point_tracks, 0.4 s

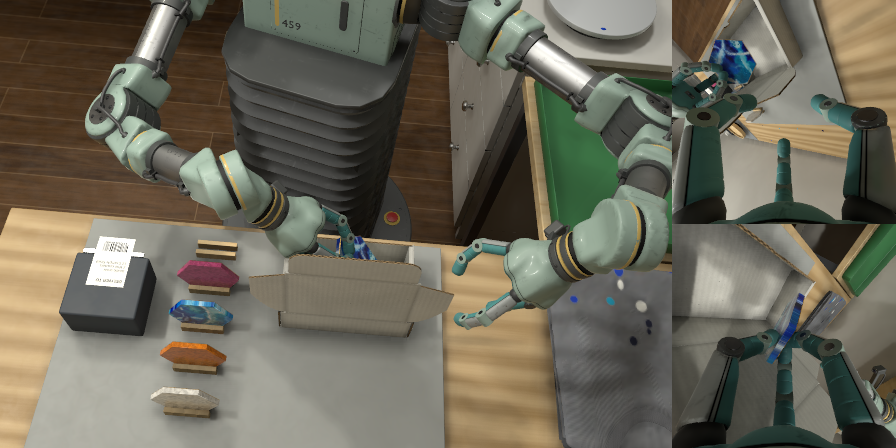R 13 48 1023, 66 43 62, 75 -30 -59, 5, tips 0 -15 147, 8 4 145, -6 4 146. L 194 103 922, -60 38 70, 80 35 49, 69, tips 0 43 147, 37 -22 147, -37 -21 147. Camera 1854, 6 -52 -85
0: (289.0, 221.0, 0.949)
1: (337.3, 256.1, 1.030)
2: (349.3, 251.7, 1.015)
3: (0.000, -0.015, 0.147)
4: (0.008, 0.004, 0.145)
5: (-0.006, 0.004, 0.146)
10: (542.7, 267.9, 0.838)
11: (494.3, 305.7, 0.944)
12: (450.1, 286.6, 0.901)
13: (0.000, 0.043, 0.147)
14: (0.037, -0.022, 0.147)
15: (-0.037, -0.021, 0.147)

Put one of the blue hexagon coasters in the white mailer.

0: (299.5, 234.4, 0.979)
1: (346.7, 267.0, 1.059)
2: (356.3, 263.7, 1.047)
3: (-0.001, 0.003, 0.138)
4: (0.005, -0.006, 0.141)
5: (0.000, -0.009, 0.139)
10: (542.8, 268.1, 0.838)
11: (494.5, 305.8, 0.944)
12: (450.0, 286.6, 0.901)
13: (0.000, 0.043, 0.146)
15: (-0.037, -0.022, 0.147)
